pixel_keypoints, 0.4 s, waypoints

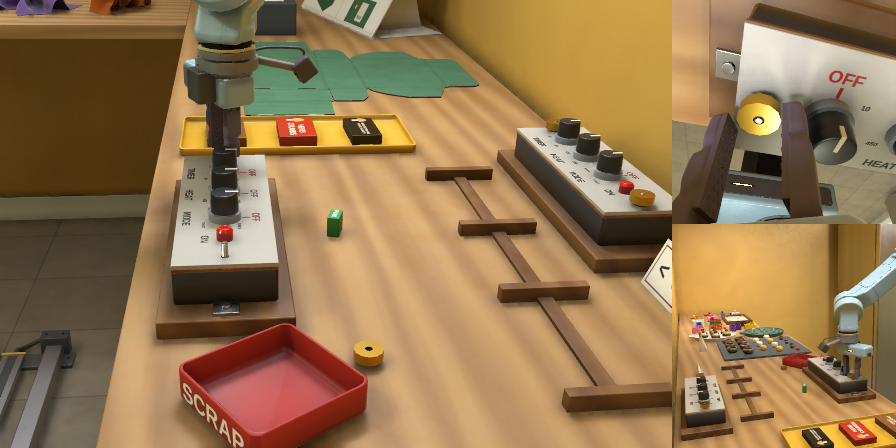R -124 -92 941, -3 90 43, 55 37 -75, 31. Camera 398, 3 -91 -42

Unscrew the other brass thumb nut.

R389231501385376496399391507
